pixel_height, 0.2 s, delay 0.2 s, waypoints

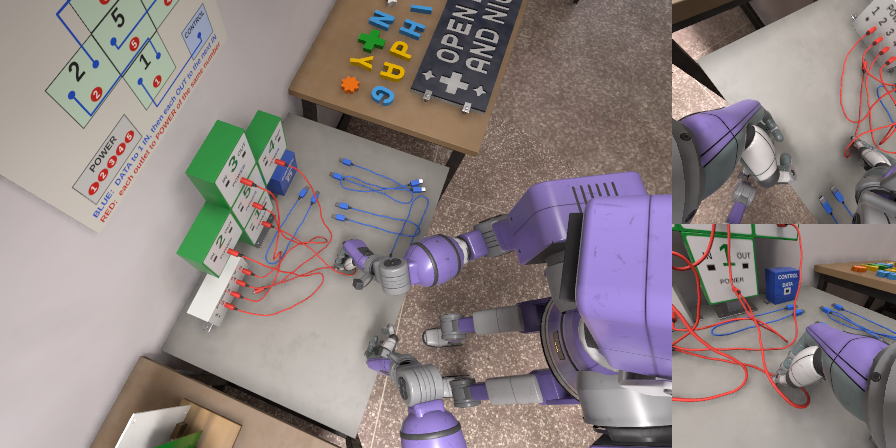R -1 1081 294, -46 88 -13, -26 0 97, 0, tips 20 39 126, 18 49 125, 6 44 66, -10 40 59. L 101 1004 104, 8 58 81, 53 -72 46, 12, tips 17 -28 107, 17 -66 108, 6 -44 74, -10 -40 66. Base. Camera 1094, -1 93 36, 100 1 0

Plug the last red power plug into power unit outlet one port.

R345261009501494499500t496515495i501490496m500500497r500501499 L380330091500500500501t500501500i500500500m500500500r500500499 B500500500
